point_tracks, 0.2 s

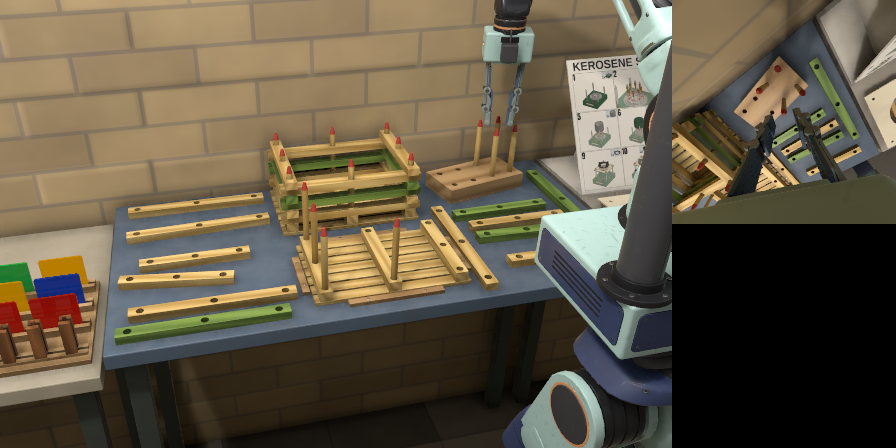R 351 -236 1458, 1 86 51, 99 5 -11, 34. Base. Camera 726, -1 -86 -51
0: (504.6, 58.7, 1.397)
1: (485.3, 113.1, 1.461)
2: (510.7, 114.0, 1.455)
base: (0.000, 0.000, 0.000)

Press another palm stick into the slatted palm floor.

0: (504.6, 58.7, 1.396)
1: (485.3, 113.1, 1.460)
2: (510.7, 114.0, 1.455)
